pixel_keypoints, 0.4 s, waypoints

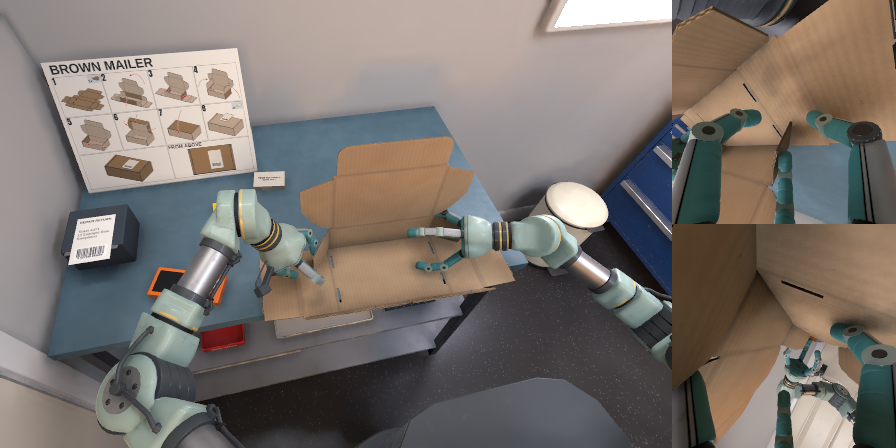R 185 31 828, -93 3 36, -21 75 -62, 118, tips 0 -68 146, 56 33 147, -59 34 147. L -58 92 790, 42 46 79, -89 39 25, 60, tips 0 37 147, 33 -19 147, -34 -17 146. Base. Camera 1544, 4 -59 -81

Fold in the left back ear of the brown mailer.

R637524514583485520577569509t500502501i538499486m500500500 L484525507492568509525538517t500500500i500500500m502498500 B500500500
